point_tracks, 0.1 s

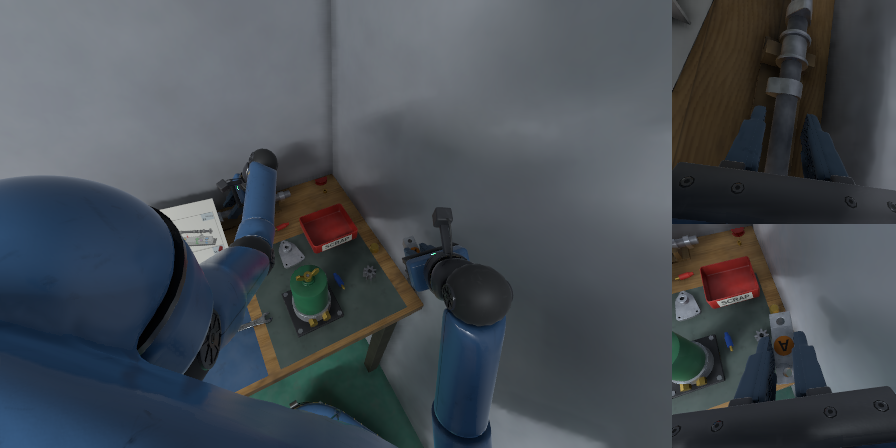R 160 58 591, -6 -13 99, 96 -28 2, 21. L -334 -45 947, -60 56 57, -42 -83 36, 38. Base. Camera 768, 0 -62 -78
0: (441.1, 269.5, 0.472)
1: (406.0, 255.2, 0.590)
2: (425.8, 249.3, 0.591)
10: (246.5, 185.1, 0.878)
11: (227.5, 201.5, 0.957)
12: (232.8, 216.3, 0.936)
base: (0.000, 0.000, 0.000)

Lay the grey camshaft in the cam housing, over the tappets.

0: (441.0, 269.5, 0.472)
1: (411.1, 253.7, 0.590)
2: (420.7, 250.8, 0.591)
10: (244.4, 188.3, 0.886)
11: (226.0, 204.6, 0.965)
12: (230.8, 218.3, 0.945)
